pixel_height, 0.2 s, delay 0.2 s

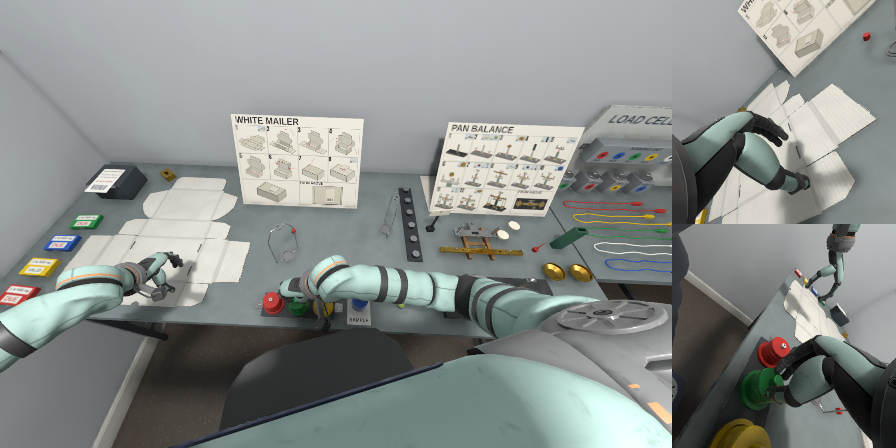R -95 592 180, 0 100 0, -96 0 26, 19, tips 12 22 105, 18 54 106, 3 54 105. L -401 554 226, 0 100 0, 15 0 -99, 53, tips 12 -6 105, 18 -72 105, 3 -72 105. Base. Head -14 52. Camera 657, 1 82 58, 100 -1 0

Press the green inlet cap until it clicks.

R294298070500500500501t500500500i500503500m500502500 L174275103500500500501t500500500i501500501m500500500 B500500500 E501500
